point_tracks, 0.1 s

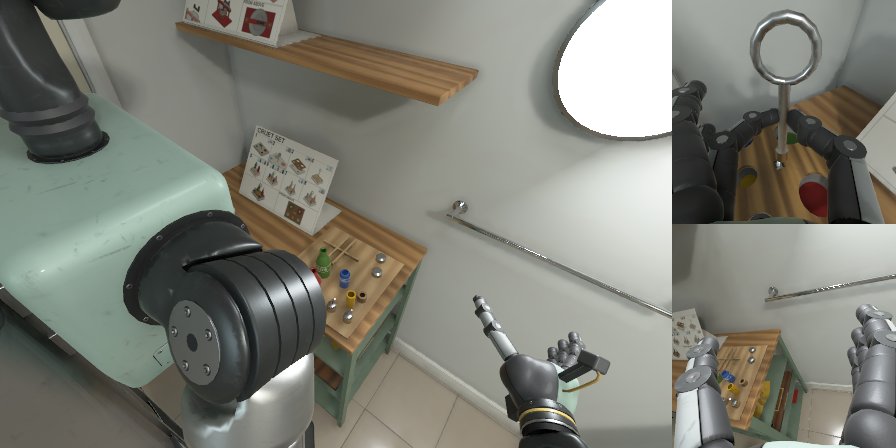R 306 168 510, 31 -47 83, 89 46 -7, 126, tips 0 -75 145, 23 74 147, 0 74 147, -23 74 147. L -522 -175 1182, -34 -51 79, 94 -17 29, 3, tips 0 10 143, 23 -78 145, 0 -10 145, -23 -78 145. Base. Camera 851, 4 -73 -68
0: (538.4, 393.1, 0.410)
1: (480.7, 304.3, 0.515)
2: (563.6, 347.4, 0.504)
3: (0.000, -0.075, 0.145)
4: (0.023, 0.074, 0.147)
5: (0.000, 0.074, 0.147)
6: (-0.023, 0.074, 0.147)
10: (197.3, 190.6, 1.088)
11: (200.9, 176.6, 1.186)
12: (194.4, 177.4, 1.179)
13: (0.000, 0.010, 0.143)
14: (0.023, -0.078, 0.145)
15: (0.000, -0.010, 0.145)
16: (-0.023, -0.078, 0.145)
base: (0.000, 0.000, 0.000)

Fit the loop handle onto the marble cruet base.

0: (538.5, 393.2, 0.410)
1: (480.8, 304.3, 0.515)
2: (563.7, 347.4, 0.504)
10: (197.1, 190.9, 1.089)
11: (200.3, 176.9, 1.186)
12: (194.7, 177.6, 1.180)
13: (0.000, -0.014, 0.130)
15: (0.000, 0.028, 0.119)
